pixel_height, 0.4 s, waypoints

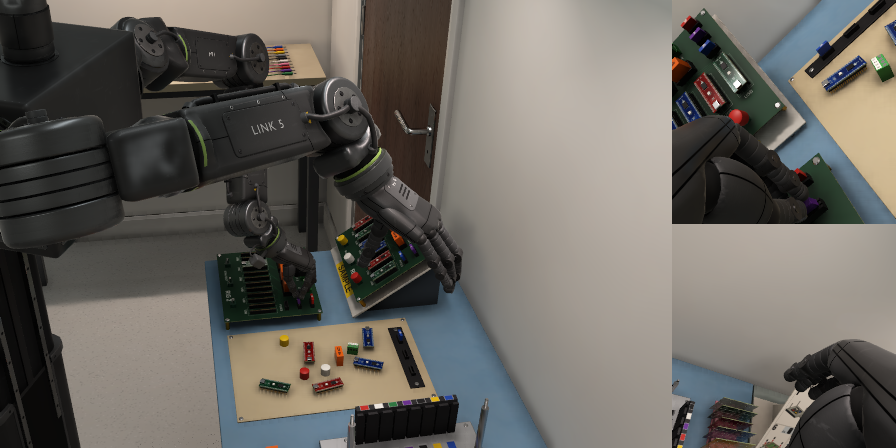R 96 517 727, 0 100 0, 97 0 -24, 81, tips 13 -10 103, 18 89 104, 3 90 105, -11 90 102, -24 88 86. L -44 965 1260, 0 100 0, -98 0 -21, 0, tips 13 -34 105, 20 -43 106, 5 -44 105, -9 -34 55, -18 -33 50. Base. Camera 1020, 2 54 84, 100 -3 0

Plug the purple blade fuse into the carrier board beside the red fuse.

R406266502500500500500 L299291056500488500500t501492497i499505498m500503499r500500497l501500497 B500500500
